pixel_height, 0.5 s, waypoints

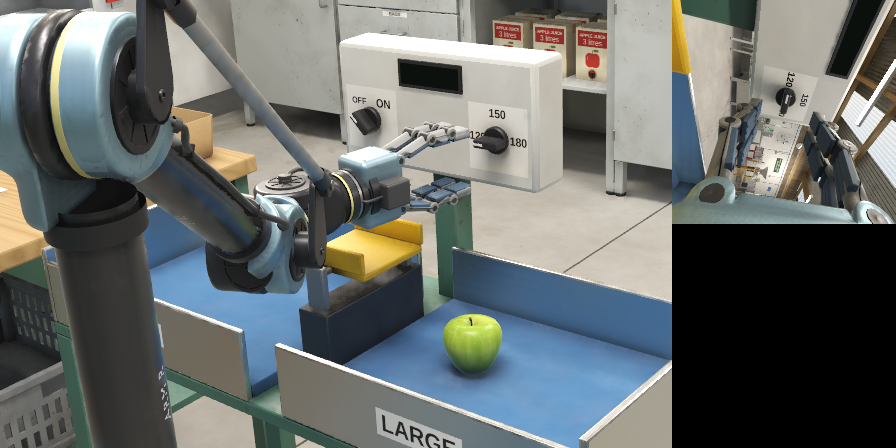R 108 449 1363, 78 0 62, 1 -100 -1, 63. Camera 698, -3 36 93, 100 8 0

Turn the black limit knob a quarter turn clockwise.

R462154250500499500476
